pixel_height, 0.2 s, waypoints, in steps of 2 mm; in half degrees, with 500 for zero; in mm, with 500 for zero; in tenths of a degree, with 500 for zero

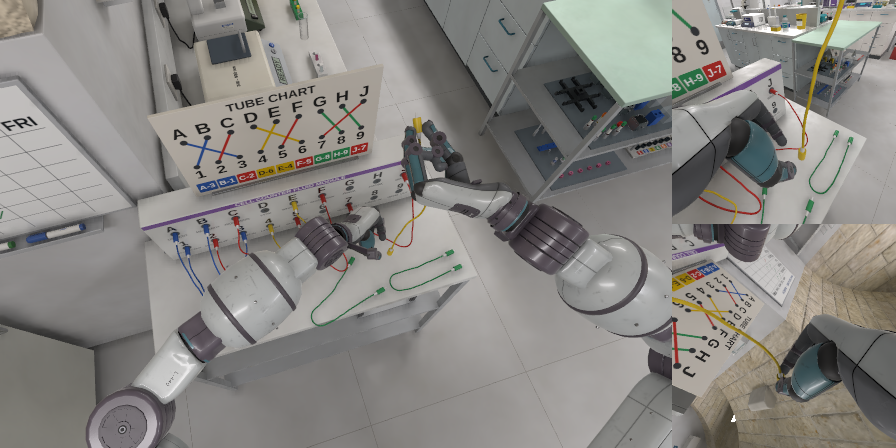R 141 520 418, -29 -17 94, -95 -5 -30, 0, tips 19 45 154, 24 73 155, 9 55 81. L 109 918 393, 41 90 -12, -26 -1 -97, 17, tips 21 -32 153, 23 -84 155, 8 -54 93. Base. Camera 2002, 0 90 44, 100 0 0

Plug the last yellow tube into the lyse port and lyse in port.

R421134741500500500501t501507498i501493498m500500500 L380245540496500501500t500500500i500500500m500500500 B500500500
